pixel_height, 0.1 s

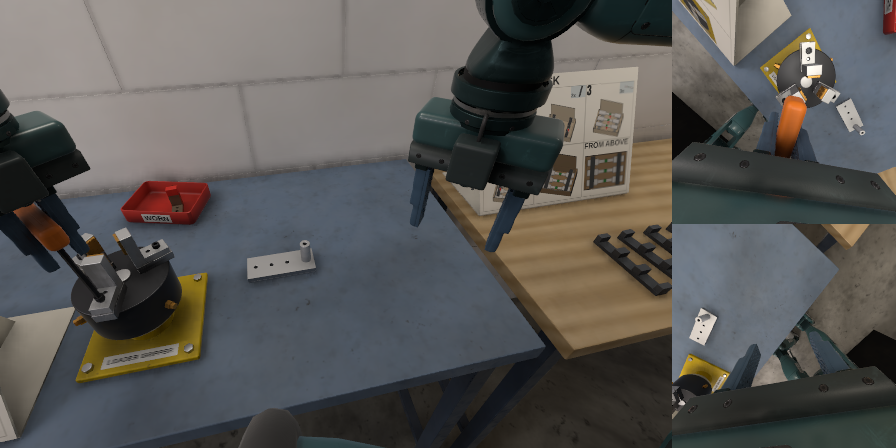R 127 230 260, 1 100 1, 87 0 -49, 70. L -276 235 228, 1 100 1, 58 -1 81, 18. Base. Head -10 41. Camera 456, 0 66 75, 100 0 0

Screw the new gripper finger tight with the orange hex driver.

R454224225500500500500 L058251219500562501483 B500500500 E501500
